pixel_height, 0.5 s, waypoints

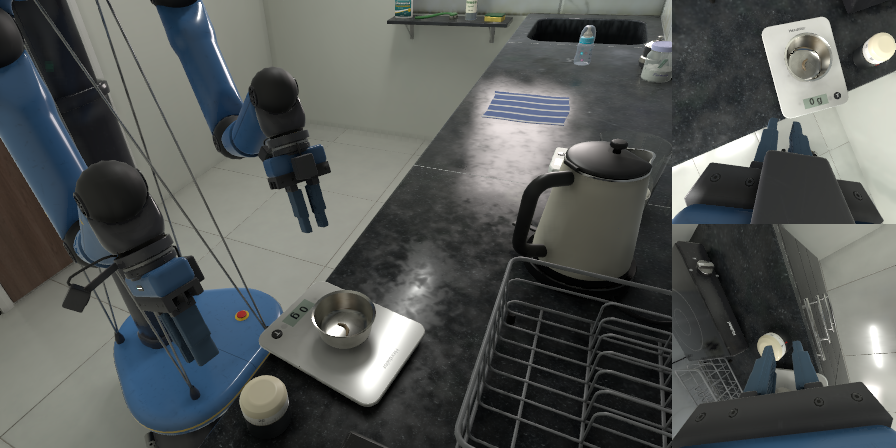R -212 455 381, 33 88 -34, -70 47 54, 26. L -72 440 629, 21 90 -39, -87 -2 -50, 20. Camera 571, -4 58 82, 100 8 0

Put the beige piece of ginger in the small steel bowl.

done
